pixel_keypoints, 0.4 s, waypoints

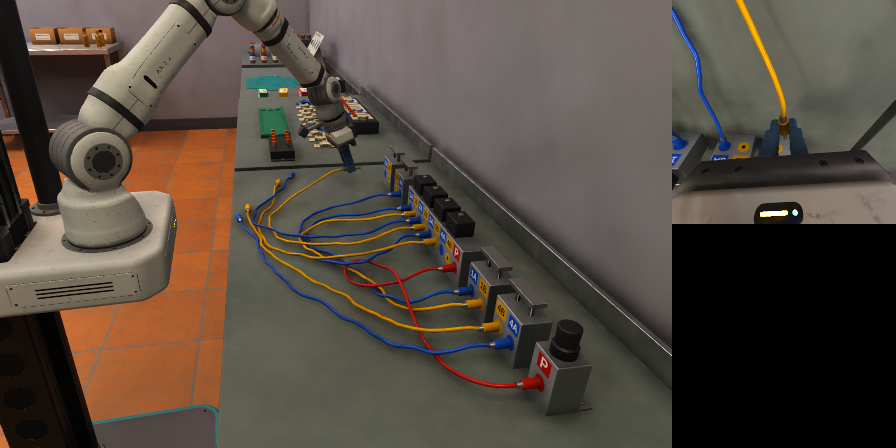R 38 -159 1359, 31 80 51, -34 -41 85, 13. Base. Camera 1377, 1 -90 -44

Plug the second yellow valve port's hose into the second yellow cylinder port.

R514364514529424513527420505
